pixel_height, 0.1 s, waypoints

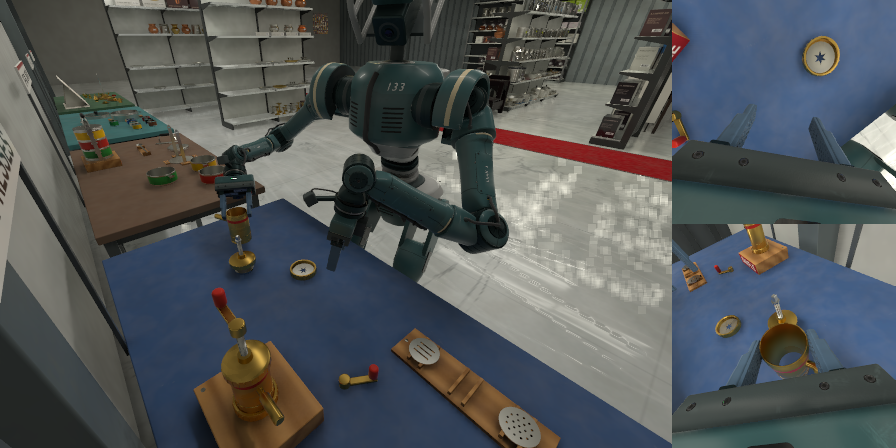R -290 426 756, 17 52 -83, -98 0 -21, 59. L -2 422 554, -21 98 5, 26 1 97, 72. Base. Camera 545, 0 52 85, 100 1 0

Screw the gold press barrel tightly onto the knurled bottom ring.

R259211124499498500491 L347251146494500476500 B499500500
